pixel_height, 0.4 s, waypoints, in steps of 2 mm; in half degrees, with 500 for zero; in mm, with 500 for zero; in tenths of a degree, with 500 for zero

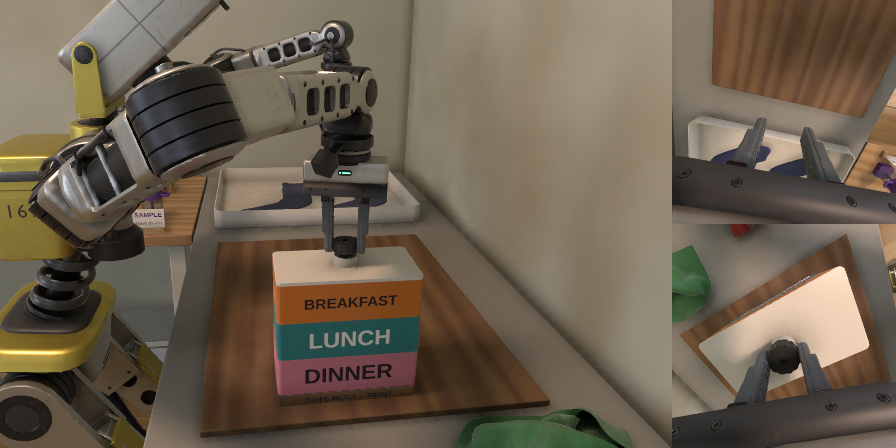R 18 296 752, 0 100 0, -99 0 11, 34. L 3 244 1314, 0 100 -1, -99 0 -15, 42. Base. Camera 1310, 1 34 94, 100 -2 0

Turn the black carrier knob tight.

R345244506500501500513 L335130533 B500500500
